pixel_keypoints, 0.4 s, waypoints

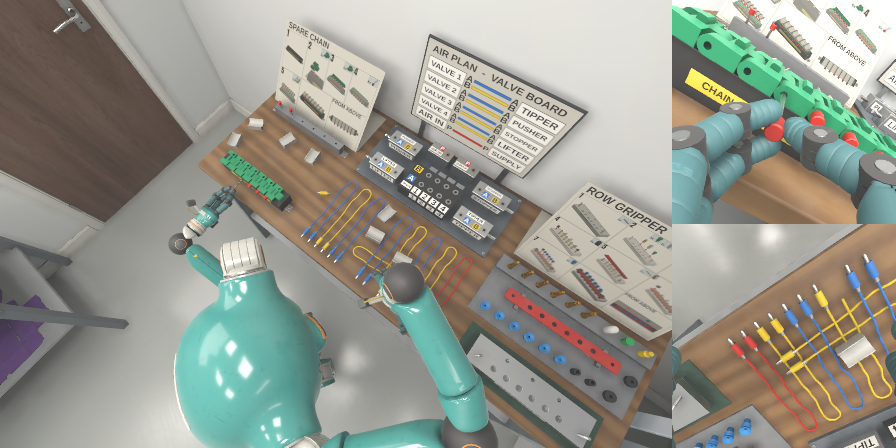R 134 188 797, 6 36 93, -35 -87 36, 126, tips 0 -75 146, 12 74 147, -12 74 147. L -365 -109 1126, 60 -74 30, 68 26 -69, 0, tips 0 7 145, 12 -10 147, -12 -9 146. Base. Camera 1905, -6 -36 -93

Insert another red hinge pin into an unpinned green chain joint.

L371488501t500494497i500506498m500504499 B500500500
